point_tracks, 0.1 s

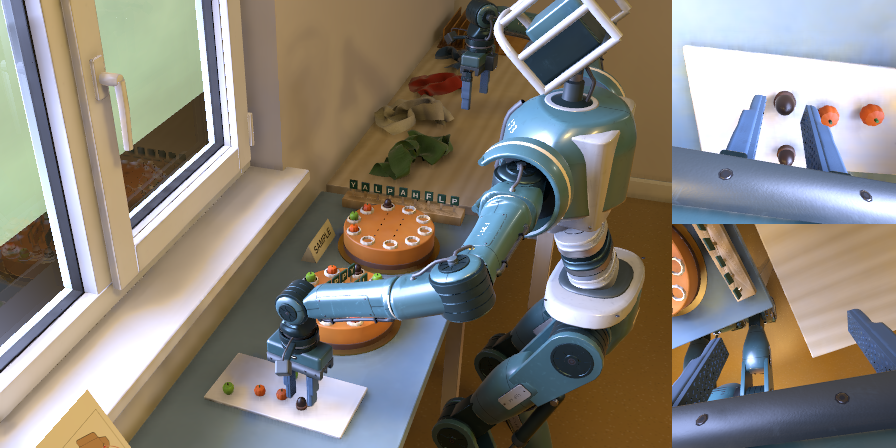R 346 -318 2020, 1 86 51, 50 -45 74, 110. L -63 311 1484, 1 86 52, -87 -25 43, 34. Base. Camera 1070, -1 -86 -51
0: (478.0, 48.4, 1.959)
1: (464.3, 104.1, 1.972)
2: (483.5, 86.7, 2.069)
10: (298.5, 341.8, 1.422)
11: (288.1, 388.1, 1.496)
12: (313.1, 398.0, 1.473)
base: (0.000, 0.000, 0.000)

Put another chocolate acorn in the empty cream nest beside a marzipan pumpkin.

0: (478.0, 48.4, 1.959)
1: (464.2, 104.1, 1.972)
2: (483.5, 86.7, 2.069)
10: (298.0, 348.7, 1.430)
11: (287.7, 394.4, 1.503)
12: (312.6, 404.4, 1.480)
